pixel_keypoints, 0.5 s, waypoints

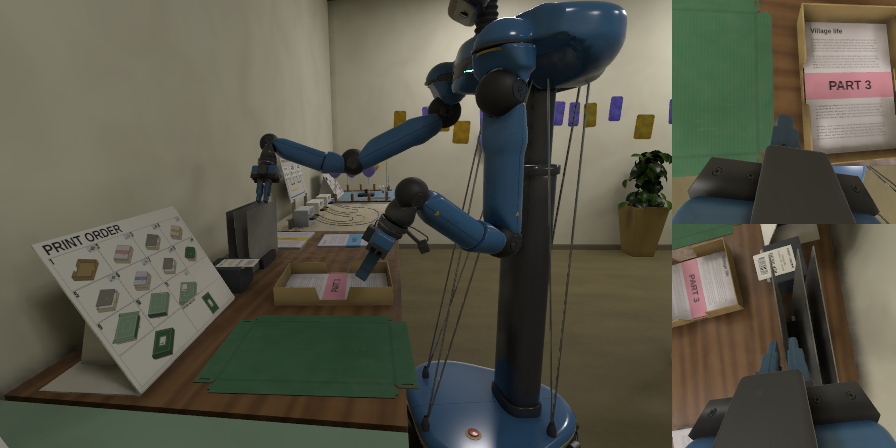R -262 -89 1324, -6 95 -31, -99 -2 15, 15. L 64 119 893, -46 83 31, 29 -19 94, 0. Base. Camera 395, -4 -98 -19

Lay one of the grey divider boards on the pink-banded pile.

R431426504432471504422471504 L551511501527571500525575500 B500500500
